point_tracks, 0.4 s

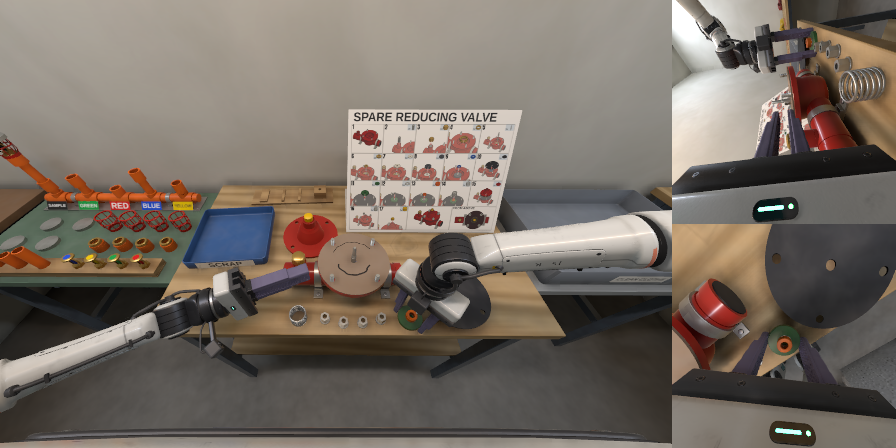R 180 224 541, 0 67 74, 70 53 -47, 57. L -73 110 501, 93 -28 26, -1 67 74, 15. Base. Head 0 48. Camera 565, 0 -67 -74
0: (424.2, 294.3, 0.452)
1: (396.1, 304.5, 0.560)
2: (423.8, 327.7, 0.523)
10: (247.0, 291.1, 0.470)
11: (302.9, 276.0, 0.514)
12: (301.3, 268.1, 0.488)
base: (0.000, 0.000, 0.000)
head: (0.001, 0.837)

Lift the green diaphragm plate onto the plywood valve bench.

0: (424.1, 294.6, 0.453)
1: (394.4, 303.3, 0.563)
2: (425.6, 329.5, 0.521)
10: (247.0, 291.0, 0.470)
11: (303.0, 275.9, 0.514)
12: (301.3, 268.0, 0.488)
